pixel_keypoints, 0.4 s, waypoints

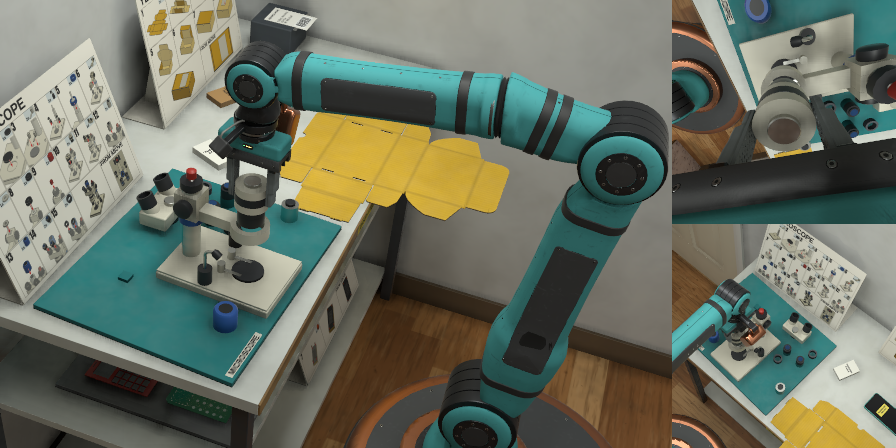R -140 -53 1572, -10 78 62, -92 -31 25, 58. Camera 1158, 10 -78 -62

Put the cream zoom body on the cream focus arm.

R419369503434467504397448502
